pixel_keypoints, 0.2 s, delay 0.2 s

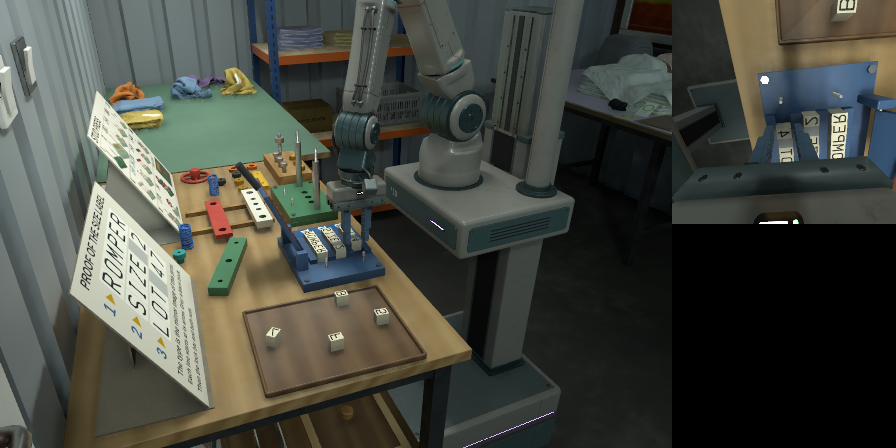R 41 25 1075, 1 89 45, -94 16 -29, 29. Base. Camera 569, -1 -89 -46

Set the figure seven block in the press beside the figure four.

R532430412545518406519516427 B500500500
